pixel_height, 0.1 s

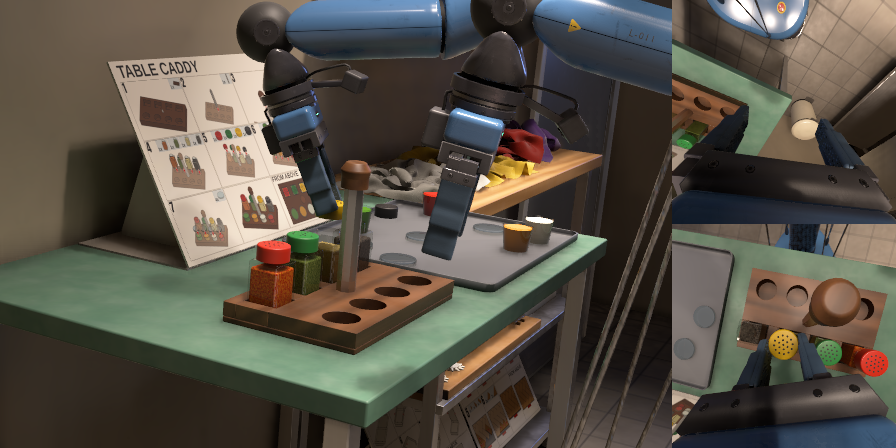R 12 296 1394, 41 91 -4, -10 0 -99, 39. L 127 248 1061, -17 98 3, -20 0 -98, 94. Base. Camera 422, 2 23 97, 100 -8 0

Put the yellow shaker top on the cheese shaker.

R325210112500500500494 L445231174 B500500500
